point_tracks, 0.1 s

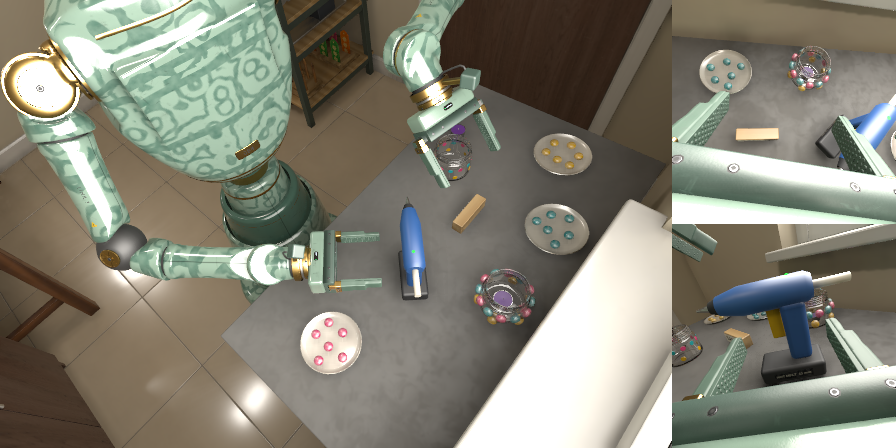R 72 66 800, 99 -6 -11, -1 85 -52, 85. L 232 -108 750, 52 82 24, -80 57 -20, 110. Base. Camera 1625, -16 -51 -84
0: (310.2, 261.1, 0.813)
1: (372.3, 233.9, 0.828)
2: (374.4, 284.1, 0.773)
10: (435.5, 100.8, 0.721)
11: (439.4, 181.7, 0.738)
12: (494.0, 141.8, 0.763)
base: (0.000, 0.000, 0.000)

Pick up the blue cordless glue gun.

0: (323.7, 261.7, 0.811)
1: (385.8, 234.4, 0.825)
2: (388.9, 284.8, 0.770)
10: (435.6, 100.9, 0.721)
11: (439.5, 181.7, 0.738)
12: (494.1, 141.8, 0.763)
